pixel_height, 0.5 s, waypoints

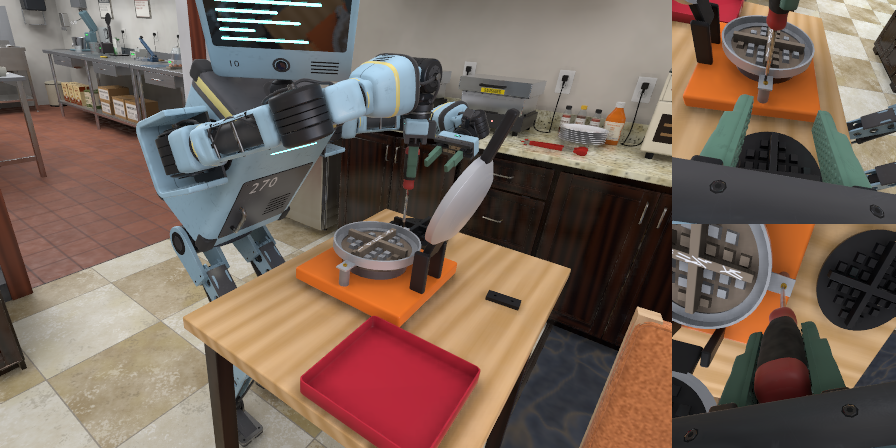R 189 282 920, 3 100 -1, 12 0 99, 29. L 289 307 1062, -62 39 -68, -73 1 68, 50. Base. Camera 520, 2 42 91, 100 -5 0

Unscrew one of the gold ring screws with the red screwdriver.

R410169237501636500471 L437163212 B500500500
